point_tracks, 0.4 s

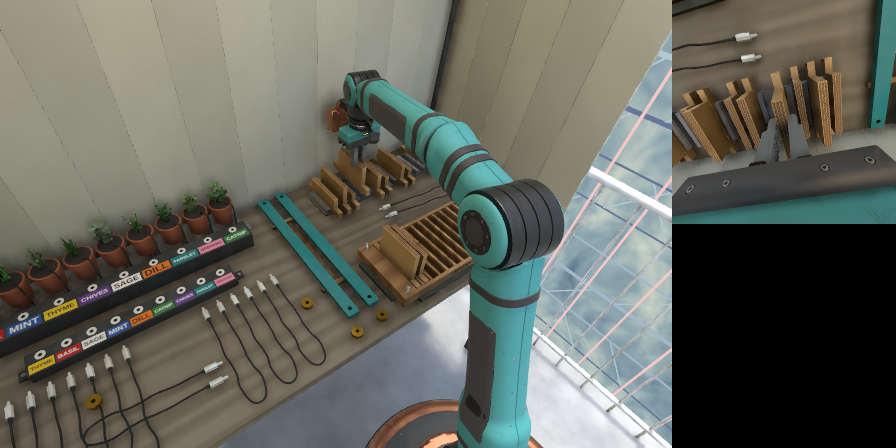R 61 -179 1137, -3 71 71, -82 38 -42, 13. Base. Camera 805, 3 -71 -70
0: (359.2, 124.5, 1.052)
1: (360.7, 159.4, 1.144)
2: (351.5, 163.0, 1.130)
base: (0.000, 0.000, 0.000)

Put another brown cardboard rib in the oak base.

0: (386.0, 114.4, 1.004)
1: (385.0, 151.8, 1.095)
2: (376.5, 155.2, 1.083)
